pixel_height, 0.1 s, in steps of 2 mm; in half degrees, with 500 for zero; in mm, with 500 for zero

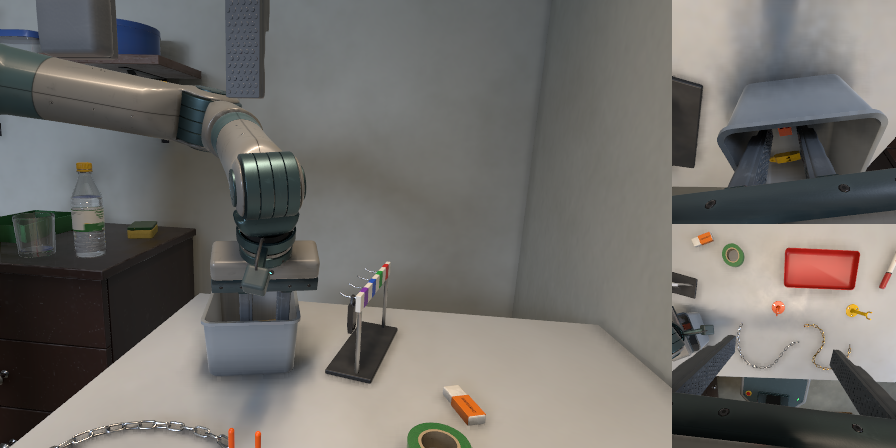R -77 -37 228, 0 100 0, -22 0 -98, 128. L -93 287 567, -8 91 40, -98 0 -19, 32. Camera 1108, 1 19 98, 100 -4 0

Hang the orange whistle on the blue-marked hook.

R186059573500500500500 L263339410500500500468
